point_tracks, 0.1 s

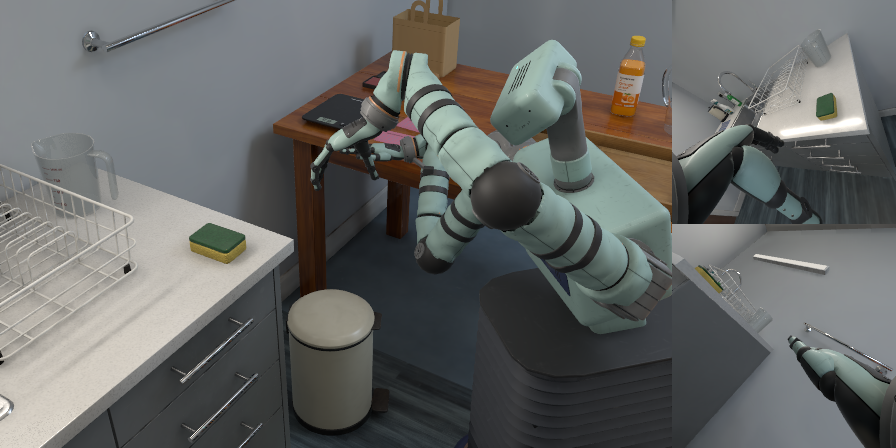R 61 -124 1838, -66 69 30, -74 -55 -38, 24, tips 47 87 62, 22 118 84, 3 129 85. L 16 -77 1264, 1 84 54, 98 -13 17, 81, tips 13 10 103, 18 -89 104, 3 -90 105. Camera 1747, -1 -84 -54
0: (393.4, 137.0, 1.802)
1: (366.5, 177.5, 1.846)
2: (353.3, 167.2, 1.830)
3: (0.047, 0.087, 0.062)
4: (0.022, 0.118, 0.084)
5: (0.003, 0.129, 0.085)
10: (344.3, 111.8, 1.199)
11: (373.6, 173.8, 1.273)
12: (315.5, 180.8, 1.255)
13: (0.013, 0.010, 0.103)
14: (0.018, -0.089, 0.104)
15: (0.003, -0.090, 0.105)

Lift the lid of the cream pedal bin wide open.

0: (395.8, 155.5, 1.820)
1: (371.8, 196.2, 1.869)
2: (358.0, 186.6, 1.855)
4: (0.023, 0.121, 0.081)
10: (344.2, 111.8, 1.199)
11: (373.4, 173.9, 1.273)
12: (315.3, 180.7, 1.255)
